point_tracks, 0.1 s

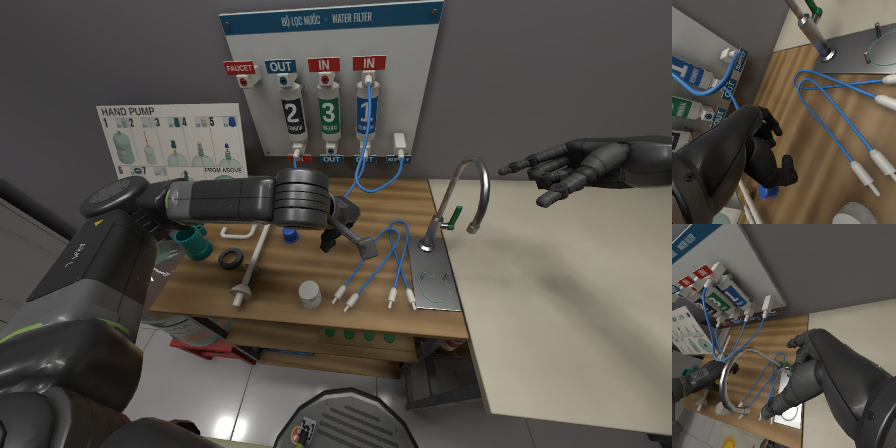R 293 -64 350, -82 39 41, 16 -54 83, 72, tips 15 -12 123, 15 106 124, 6 44 74, -10 40 66, -21 39 60. L 5 32 500, -14 58 80, -62 58 -53, 20, tips 17 -22 106, 17 -71 108, 6 -44 74, -10 -40 66, -21 -39 60. Base. Head 18 39. Camera 482, -6 -66 -75
0: (627.0, 140.5, 0.301)
1: (540.4, 194.8, 0.312)
2: (508.4, 171.9, 0.388)
3: (0.015, -0.012, 0.123)
4: (0.015, 0.106, 0.124)
5: (0.006, 0.044, 0.074)
6: (-0.010, 0.040, 0.066)
7: (-0.021, 0.039, 0.060)
10: (346.9, 201.9, 0.404)
11: (331.5, 242.9, 0.489)
12: (342.6, 231.9, 0.511)
13: (0.017, -0.022, 0.106)
14: (0.017, -0.071, 0.108)
15: (0.006, -0.044, 0.074)
16: (-0.010, -0.040, 0.066)
17: (-0.021, -0.039, 0.060)
base: (0.000, 0.000, 0.000)
head: (0.312, 0.681)

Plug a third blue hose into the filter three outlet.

0: (627.0, 140.4, 0.301)
1: (540.3, 194.7, 0.312)
2: (508.4, 171.9, 0.388)
4: (0.016, 0.106, 0.124)
5: (0.006, 0.043, 0.074)
7: (-0.022, 0.039, 0.060)
10: (359.1, 211.5, 0.405)
11: (332.2, 248.3, 0.486)
12: (346.2, 241.1, 0.508)
